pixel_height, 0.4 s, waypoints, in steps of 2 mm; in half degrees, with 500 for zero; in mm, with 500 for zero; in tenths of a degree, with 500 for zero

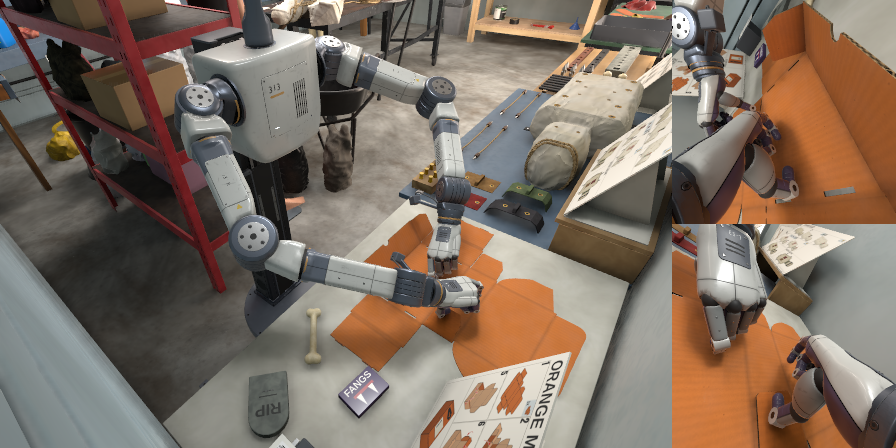R 262 755 561, 30 95 9, 90 -31 29, 33, tips 16 13 109, 15 80 110, 7 44 74, -10 40 66, -22 39 60. L 244 776 691, 18 98 -12, 50 2 87, 28, tips 16 -18 107, 16 -76 107, 6 -44 74, -10 -40 66, -21 -39 59. Base. Camera 1555, -3 65 76, 100 5 0

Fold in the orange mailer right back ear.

R460302420501500500501t503500501i500500500m500500499r500500500l500500500 L439275380502500500511t502505501i498486505m500500499r500500499l500500500 B500501500
